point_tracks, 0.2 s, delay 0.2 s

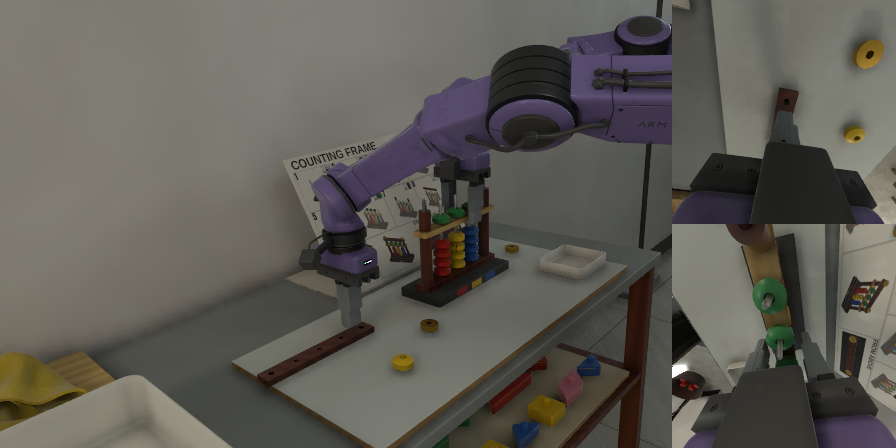R 242 -19 1097, 8 95 30, -68 -16 72, 46. L 25 152 929, 8 95 29, 68 16 -72, 0. Base. Camera 466, -8 -95 -29
0: (460.3, 151.4, 1.062)
1: (476.1, 216.0, 1.073)
2: (447.2, 210.7, 1.121)
10: (344.5, 247.1, 0.894)
11: (354.5, 318.4, 0.922)
12: (345.9, 314.9, 0.936)
base: (0.000, 0.000, 0.000)

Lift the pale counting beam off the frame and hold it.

0: (460.3, 151.4, 1.063)
1: (465.7, 214.1, 1.091)
2: (457.0, 212.5, 1.105)
10: (344.5, 247.2, 0.894)
11: (363.1, 321.9, 0.908)
12: (337.8, 311.7, 0.950)
